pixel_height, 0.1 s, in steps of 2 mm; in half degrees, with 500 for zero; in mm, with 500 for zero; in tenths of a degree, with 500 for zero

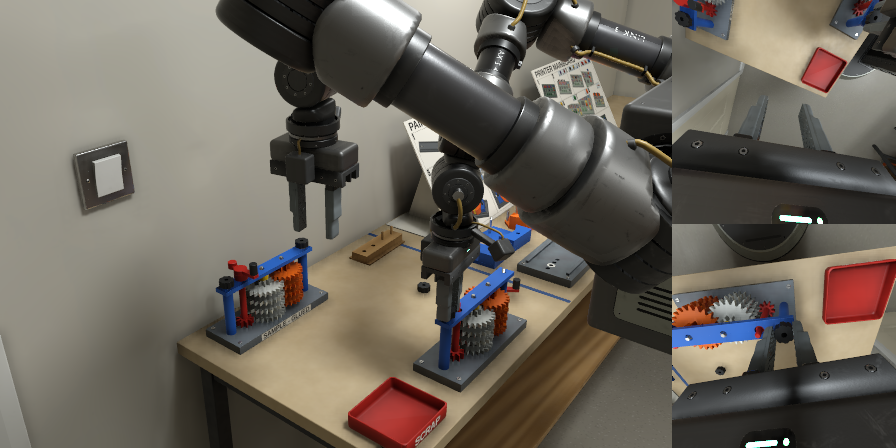R 166 558 878, 0 100 0, -55 0 -84, 22. L -34 389 827, 0 100 0, 87 0 -50, 41. Base. Camera 1487, -1 42 91, 100 2 0

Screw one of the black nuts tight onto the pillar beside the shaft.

R447307465500513500478 L315224549500500500501 B500500500
